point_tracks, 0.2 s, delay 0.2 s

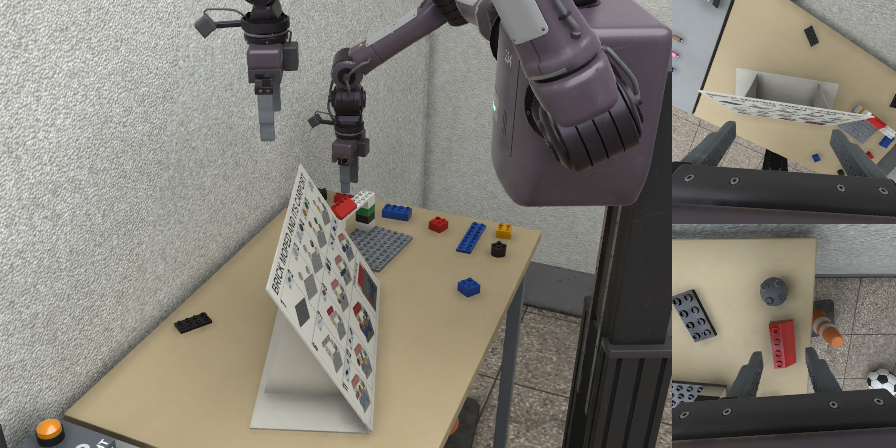R 32 -98 1931, 2 88 48, 34 -46 82, 49. L -98 -161 1237, 2 88 48, 1 -48 88, 110. Base. Camera 902, -1 -87 -48
0: (348.1, 134.5, 1.873)
1: (343.8, 187.8, 1.902)
2: (353.2, 175.7, 1.959)
10: (265.4, 38.5, 1.179)
11: (273.3, 101.4, 1.294)
12: (266.3, 133.0, 1.180)
base: (0.000, 0.000, 0.000)

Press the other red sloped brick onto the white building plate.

0: (348.6, 135.3, 1.874)
1: (344.0, 188.6, 1.904)
2: (353.5, 176.4, 1.960)
10: (266.0, 38.4, 1.179)
11: (273.8, 101.3, 1.294)
12: (266.9, 133.0, 1.180)
